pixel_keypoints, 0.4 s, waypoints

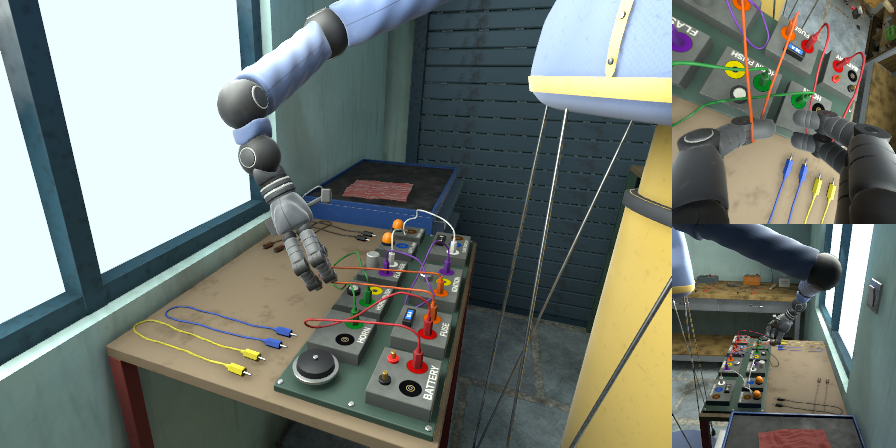R -15 107 734, 47 88 1, -8 5 -100, 19, tips 0 -22 159, 15 19 160, -15 20 160. Base. Camera 453, 1 -93 -36

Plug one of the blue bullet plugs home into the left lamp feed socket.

R422544516458624483449631494t500502499i500500500m500500500 B500500500
